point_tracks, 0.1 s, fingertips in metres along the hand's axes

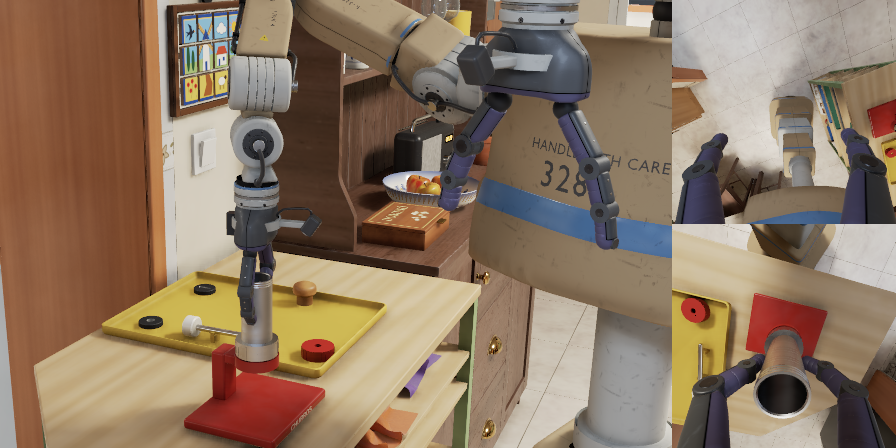R -108 114 1258, -2 95 30, -21 29 -94, 38, tips 0 -28 146, 0 27 146. L 152 -10 745, -2 96 28, -72 -21 66, 126, tips 0 75 146, 0 -74 147. Base. Camera 633, 2 -96 -28
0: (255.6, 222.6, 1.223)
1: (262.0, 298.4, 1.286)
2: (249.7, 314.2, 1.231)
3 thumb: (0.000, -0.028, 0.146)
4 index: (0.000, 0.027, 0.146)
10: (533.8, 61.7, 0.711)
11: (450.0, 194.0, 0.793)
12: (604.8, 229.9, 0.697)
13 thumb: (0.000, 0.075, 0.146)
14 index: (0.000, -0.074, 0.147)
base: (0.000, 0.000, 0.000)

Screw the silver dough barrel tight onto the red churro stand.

0: (255.3, 218.5, 1.221)
1: (262.6, 293.7, 1.287)
2: (248.5, 311.2, 1.226)
3 thumb: (0.000, -0.033, 0.146)
4 index: (0.000, 0.032, 0.146)
